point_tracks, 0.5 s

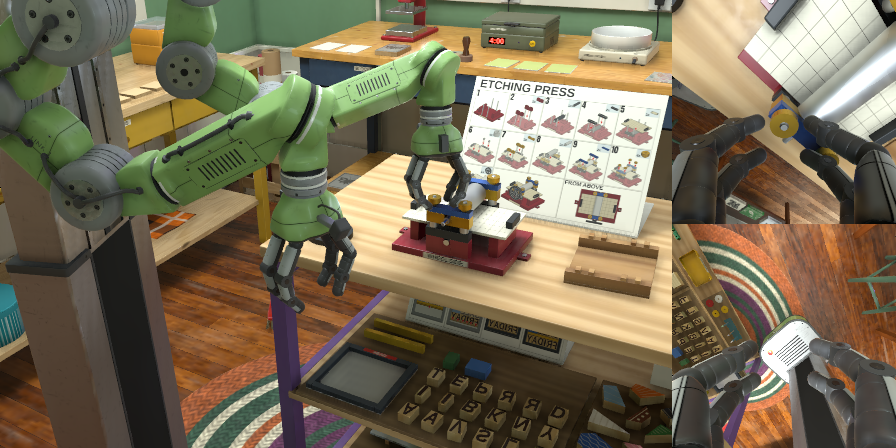R -34 90 1012, 4 90 43, -81 28 -52, 48, tips 18 -32 146, 18 32 147, -18 32 146, -18 -32 147. L 196 -47 1421, 7 94 32, 98 -13 17, 36, tips 19 26 147, 18 -26 147, -18 -25 146, -18 25 146. Base. Camera 715, -4 -90 -43
0: (305.0, 209.4, 0.960)
1: (330.0, 280.9, 1.029)
2: (289.4, 297.1, 0.994)
3: (0.018, -0.032, 0.146)
4: (0.018, 0.032, 0.147)
5: (-0.018, 0.032, 0.146)
6: (-0.018, -0.032, 0.147)
10: (435.4, 137.3, 1.383)
11: (450.6, 196.7, 1.426)
12: (422.9, 200.2, 1.417)
13: (0.019, 0.026, 0.147)
14: (0.018, -0.026, 0.147)
15: (-0.018, -0.025, 0.146)
16: (-0.018, 0.025, 0.146)
base: (0.000, 0.000, 0.000)

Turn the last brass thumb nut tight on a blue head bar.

0: (305.0, 209.4, 0.960)
1: (330.1, 280.8, 1.029)
2: (289.2, 297.2, 0.994)
10: (436.7, 137.0, 1.385)
11: (443.9, 189.9, 1.458)
12: (441.8, 201.3, 1.409)
13: (0.019, 0.025, 0.147)
16: (-0.018, 0.026, 0.147)
